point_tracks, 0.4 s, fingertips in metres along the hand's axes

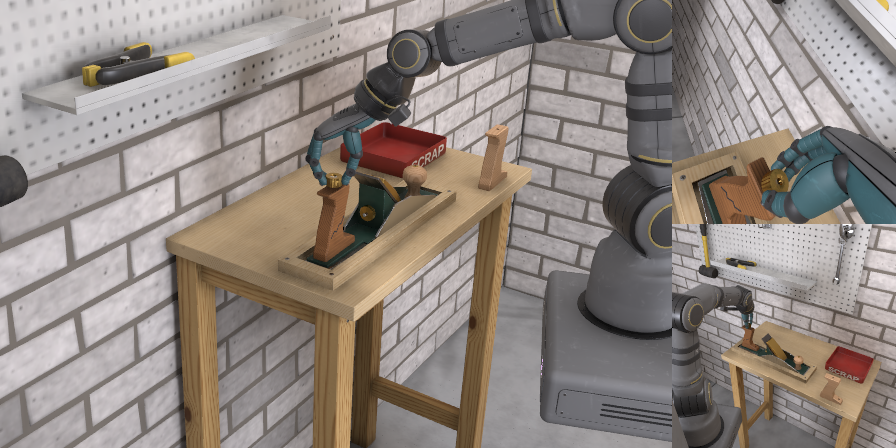R -1 -69 1339, -1 90 44, -98 -9 15, 18, tips 13 25 104, 20 56 105, 5 56 105. Base. Camera 669, 3 -90 -44
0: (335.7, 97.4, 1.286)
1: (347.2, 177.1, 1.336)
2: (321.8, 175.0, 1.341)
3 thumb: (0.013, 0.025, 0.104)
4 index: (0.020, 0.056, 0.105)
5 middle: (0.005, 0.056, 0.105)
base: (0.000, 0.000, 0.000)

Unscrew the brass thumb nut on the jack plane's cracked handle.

0: (336.5, 96.7, 1.286)
1: (340.0, 173.5, 1.346)
2: (328.0, 177.0, 1.332)
3 thumb: (0.014, 0.035, 0.101)
4 index: (0.019, 0.048, 0.104)
5 middle: (0.005, 0.050, 0.103)
